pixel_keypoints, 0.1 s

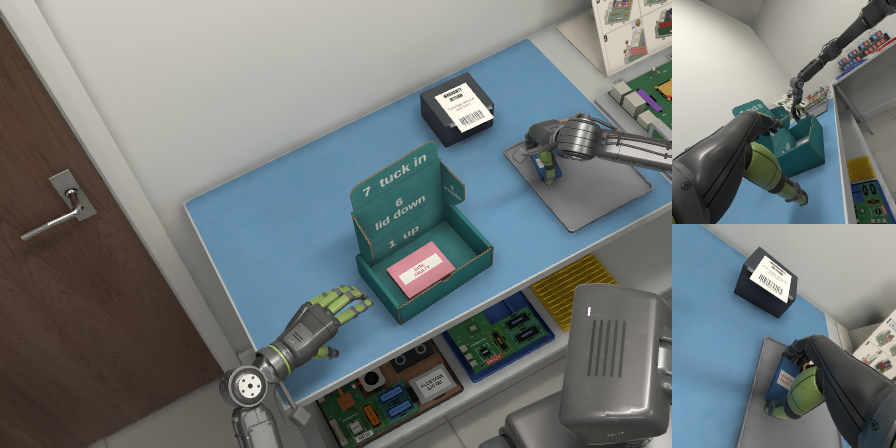R 418 -125 1642, 13 53 84, -23 -80 55, 73, tips 15 4 125, 21 92 126, 4 92 125, -12 92 121, -27 87 110. L 23 180 1403, 58 -1 81, -46 82 34, 96, tips 15 12 123, 22 -106 124, 4 -106 125, -12 -107 121, -27 -101 104. Base. Camera 2231, -13 -54 -83

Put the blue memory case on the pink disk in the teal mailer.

R707339477709419481695374477t499511500i500494501m500496500r500497500l500502499 L470665500497691500527613500t500500500i500500500m500500500r500500500l499497498 B500500500
